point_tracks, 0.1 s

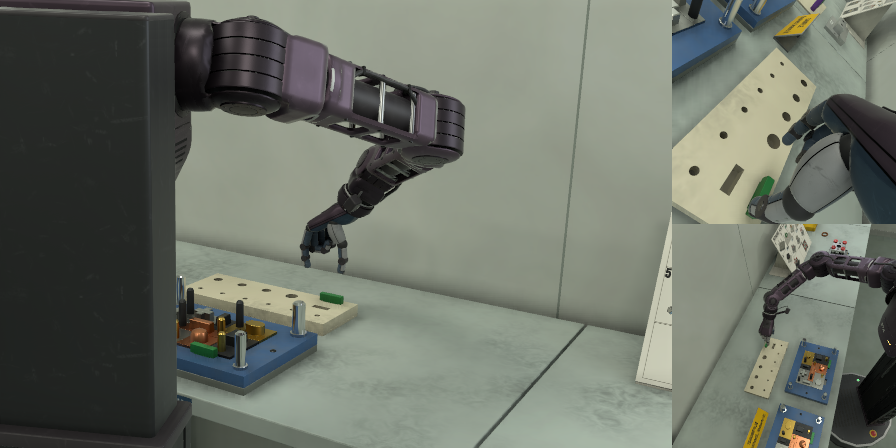R -21 70 1557, -1 97 23, -87 -12 48, 36, tips 13 6 105, 12 73 105, 6 36 63, -9 34 56, -18 33 50. Base. Camera 1371, 3 -97 -25
0: (323.7, 195.8, 1.530)
1: (337.0, 265.9, 1.543)
2: (309.3, 261.3, 1.570)
3: (0.013, 0.006, 0.105)
4: (0.012, 0.073, 0.105)
5: (0.006, 0.036, 0.063)
6: (-0.009, 0.034, 0.056)
7: (-0.018, 0.033, 0.050)
base: (0.000, 0.000, 0.000)

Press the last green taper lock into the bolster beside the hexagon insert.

0: (332.9, 212.7, 1.557)
1: (344.9, 281.4, 1.573)
2: (317.4, 275.8, 1.600)
5: (0.006, 0.036, 0.062)
